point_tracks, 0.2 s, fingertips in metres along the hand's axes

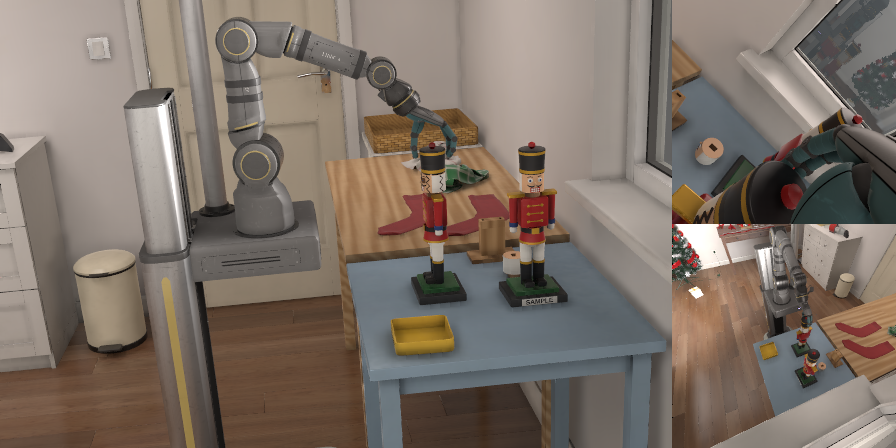R 215 -160 1923, 7 94 32, 100 -7 0, 62, tips 13 2 104, 18 77 105, 4 77 106. Base. Camera 822, -8 -94 -32
0: (429.2, 98.3, 1.884)
1: (412.7, 152.8, 1.923)
2: (449.2, 150.1, 1.923)
3 thumb: (0.013, 0.002, 0.104)
4 index: (0.018, 0.077, 0.105)
5 middle: (0.004, 0.077, 0.106)
base: (0.000, 0.000, 0.000)

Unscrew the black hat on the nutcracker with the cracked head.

0: (429.4, 97.8, 1.884)
1: (414.3, 150.2, 1.940)
2: (448.8, 151.7, 1.906)
4 index: (0.018, 0.076, 0.105)
